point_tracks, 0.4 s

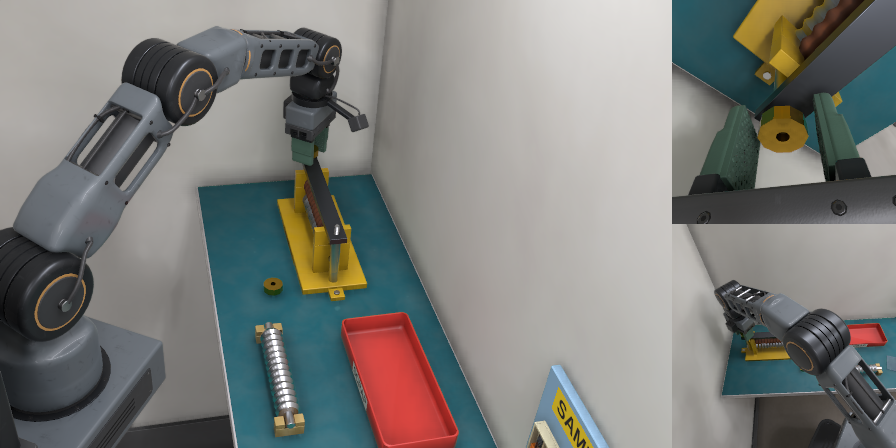R -47 -133 1456, -6 80 60, -43 52 -74, 42. Camera 898, 6 -80 -60
0: (311.4, 88.9, 1.384)
1: (316.4, 141.2, 1.479)
2: (300.6, 156.8, 1.434)

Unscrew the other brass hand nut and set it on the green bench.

0: (311.4, 88.9, 1.385)
1: (325.7, 148.3, 1.462)
2: (291.5, 149.5, 1.451)
